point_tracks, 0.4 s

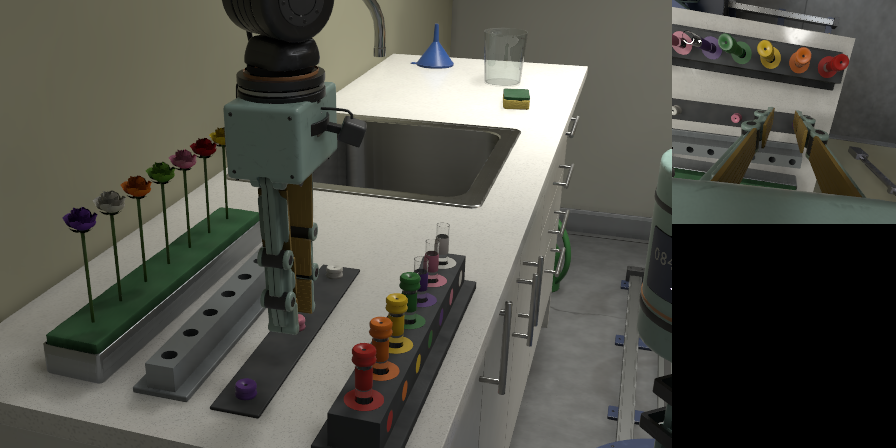R -50 87 981, 2 92 39, -31 37 -87, 40. Base. Camera 562, 0 -93 -38
0: (285.9, 201.3, 0.935)
1: (299.7, 289.1, 1.007)
2: (280.7, 313.0, 0.955)
base: (0.000, 0.000, 0.000)

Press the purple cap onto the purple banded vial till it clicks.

0: (241.3, 245.3, 0.930)
1: (256.4, 331.0, 1.002)
2: (235.2, 356.7, 0.950)
